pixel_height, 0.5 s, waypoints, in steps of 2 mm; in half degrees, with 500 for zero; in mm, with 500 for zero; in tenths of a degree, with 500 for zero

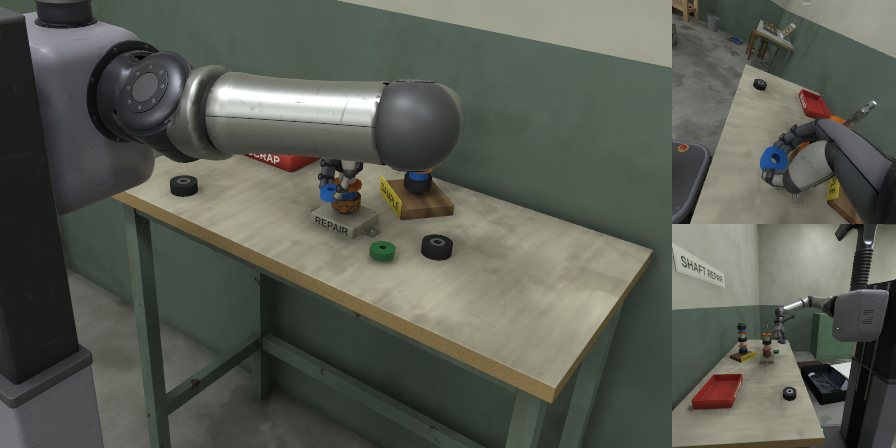R 16 484 990, -32 94 -13, -38 0 92, 26, tips 13 18 104, 20 57 106, 5 58 105, -9 35 47. Base. Camera 1396, 2 48 87, 100 -4 0

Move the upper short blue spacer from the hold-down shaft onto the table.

R325247408500500500485t501512497i499494498m500495498r500500500 B500500500
